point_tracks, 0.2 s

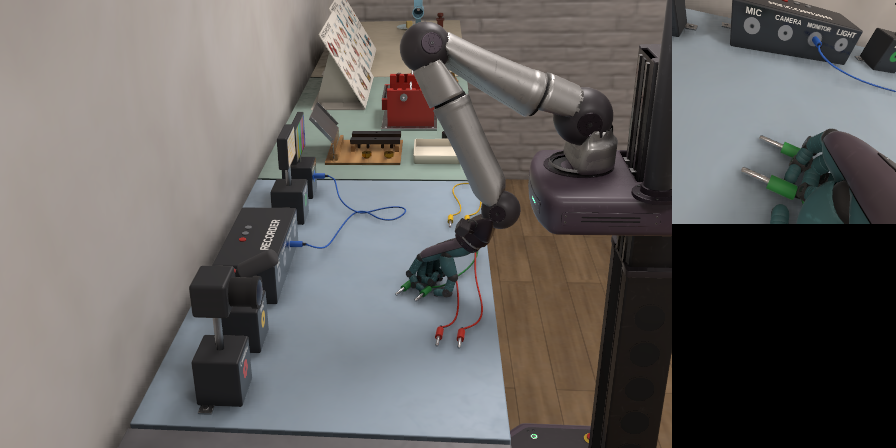R 192 149 1712, -16 98 15, -82 -22 54, 11, tips 18 28 106, 18 66 107, 6 43 74, -10 40 66, -21 39 60. Base. Camera 864, -4 -90 -42
0: (437.9, 238.7, 1.694)
1: (434.2, 297.0, 1.704)
2: (421.0, 293.0, 1.720)
3: (0.018, 0.028, 0.106)
4: (0.018, 0.066, 0.107)
5: (0.006, 0.043, 0.074)
6: (-0.010, 0.040, 0.066)
7: (-0.021, 0.039, 0.060)
base: (0.000, 0.000, 0.000)

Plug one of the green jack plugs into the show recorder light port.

0: (436.7, 238.8, 1.696)
1: (431.5, 296.6, 1.707)
2: (421.2, 293.5, 1.721)
3: (0.018, 0.033, 0.107)
4: (0.019, 0.062, 0.108)
5: (0.006, 0.043, 0.073)
7: (-0.021, 0.039, 0.059)
